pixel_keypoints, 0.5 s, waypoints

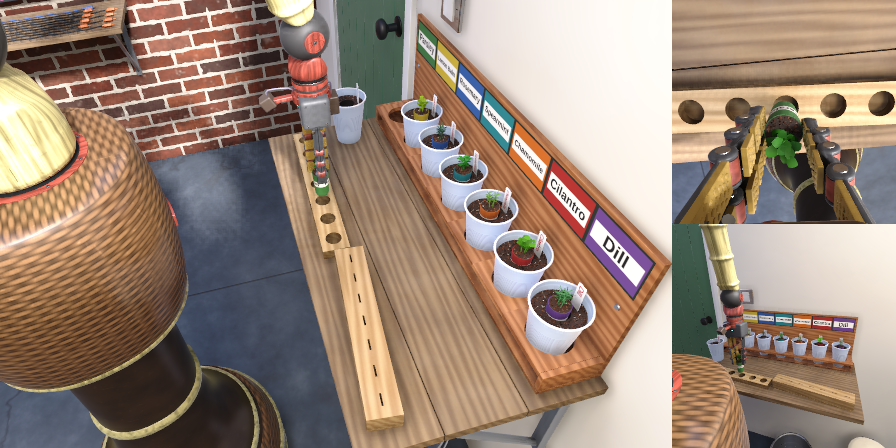R -33 -113 995, 6 71 70, 20 68 -71, 32. Base. Camera 722, -6 -71 -70

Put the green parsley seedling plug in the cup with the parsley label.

R488259531490330526494348531 B500500500
